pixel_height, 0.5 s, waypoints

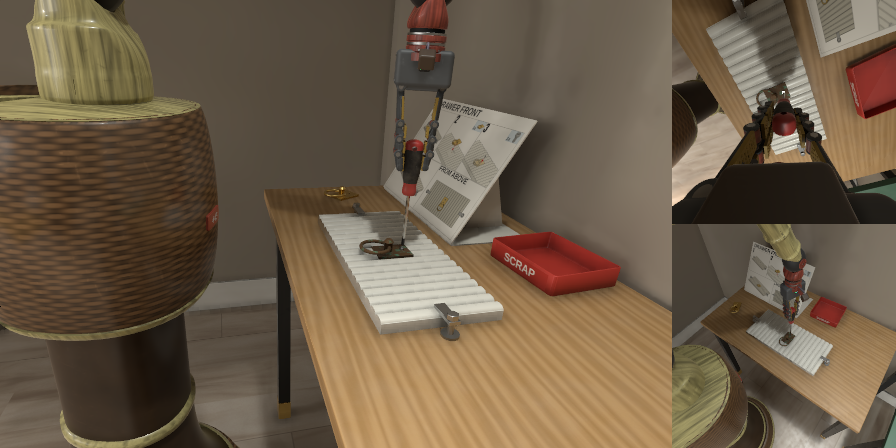R 145 170 759, -1 100 -1, 100 0 -10, 31. Base. Camera 358, 2 37 93, 100 -4 0

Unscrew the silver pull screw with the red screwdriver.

R411157188500631500469 B500501500
